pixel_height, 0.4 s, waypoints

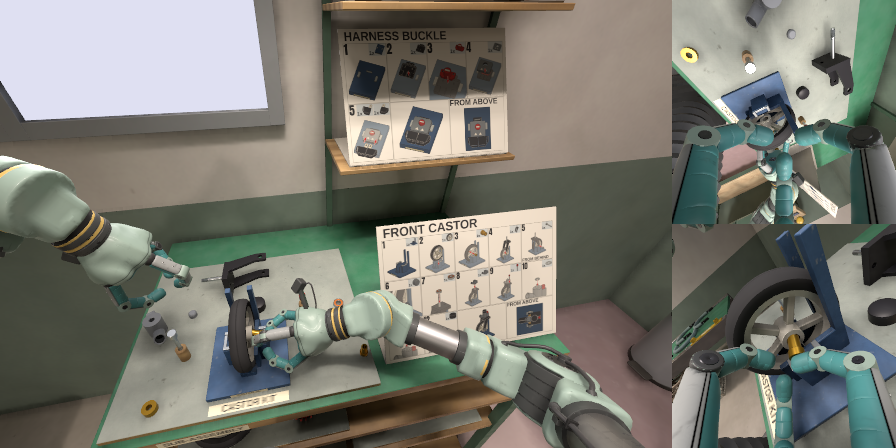R -148 525 312, -93 37 -2, 32 83 45, 20, tips 0 -19 133, 14 9 131, -16 10 133. L -287 385 338, 30 92 26, -38 -14 91, 26, tips 0 21 132, 18 -10 132, -18 -10 132. Base. Camera 614, 0 60 80, 100 0 0

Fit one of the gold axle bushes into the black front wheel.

R255340091500500500503t500500500i505501503m500500500 L172284230500500500501t500500500i500500500m499500500 B500500500
